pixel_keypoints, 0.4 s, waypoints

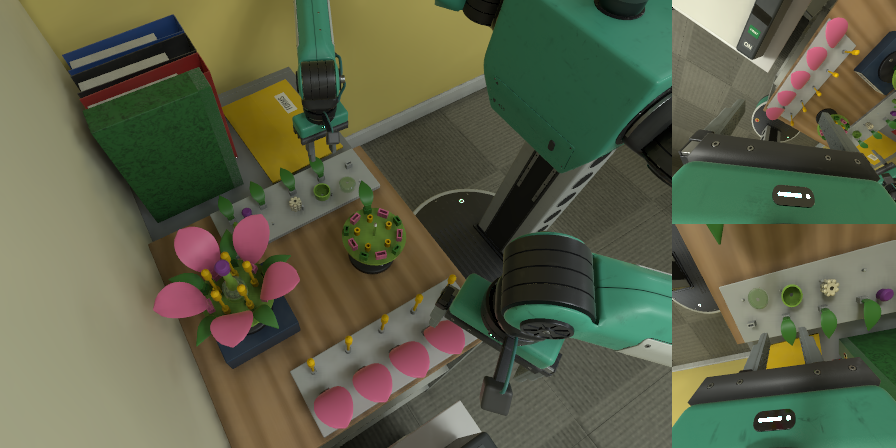R -32 -169 999, 1 50 87, -89 40 -23, 43. L 183 154 552, 1 49 87, -82 -50 29, 110. Base. Camera 1716, -1 -50 -87

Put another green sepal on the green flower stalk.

R477349557491392551468408551 L673635499 B500500500
